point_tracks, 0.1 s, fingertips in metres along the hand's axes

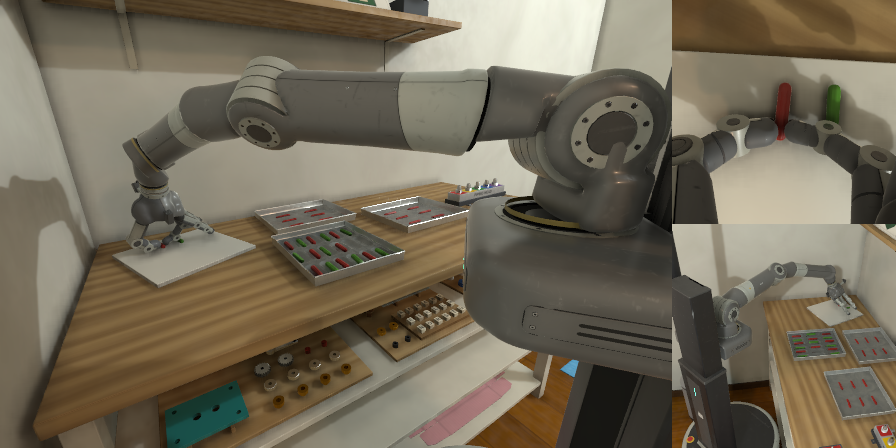R -477 56 851, -24 76 61, 63 -36 69, 5, tips 0 -18 158, 30 122 159, 0 11 161, -30 125 157. Base. Camera 332, -3 -95 -32
0: (156.8, 209.0, 0.778)
1: (156.9, 245.0, 0.843)
2: (166.2, 241.4, 0.860)
3 thumb: (0.000, -0.018, 0.158)
4 index: (0.030, 0.122, 0.159)
5 middle: (0.000, 0.011, 0.161)
6 ring: (-0.030, 0.125, 0.157)
base: (0.000, 0.000, 0.000)

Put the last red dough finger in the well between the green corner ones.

0: (158.4, 202.9, 0.772)
1: (159.3, 239.3, 0.838)
2: (167.1, 236.3, 0.853)
3 thumb: (0.000, -0.016, 0.157)
4 index: (0.030, 0.121, 0.160)
5 middle: (0.000, 0.008, 0.159)
6 ring: (-0.030, 0.119, 0.162)
